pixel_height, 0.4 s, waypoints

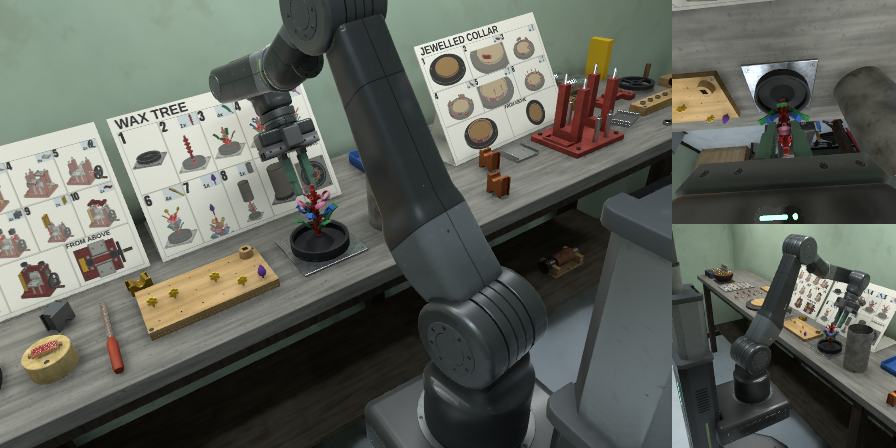R -108 461 849, 27 86 -43, 86 -1 51, 20. Base. Camera 584, -6 54 84, 99 10 0

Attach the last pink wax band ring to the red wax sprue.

R305190117500500499480 B500500500
